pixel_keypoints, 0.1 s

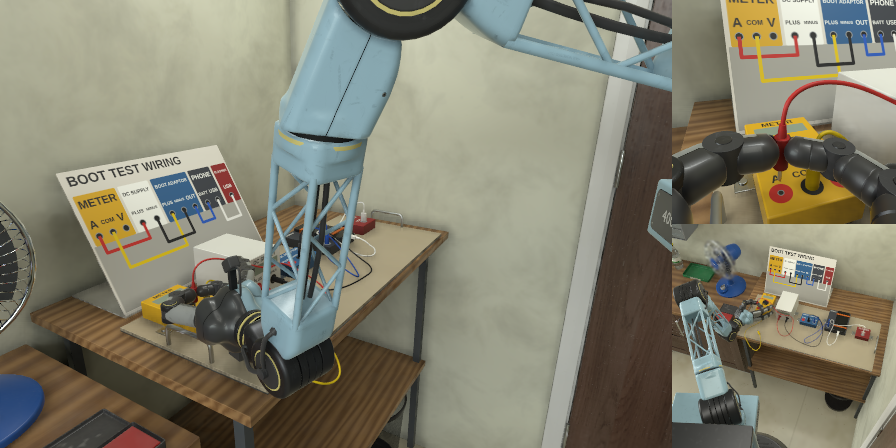R -244 117 795, -68 -20 70, 73 -17 66, 3, tips 0 -16 157, 30 94 176, 0 10 160, -30 94 176. Base. Camera 452, 0 -95 -32

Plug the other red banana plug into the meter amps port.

R395636503355602504364598500t500514492m500478485 B500500500
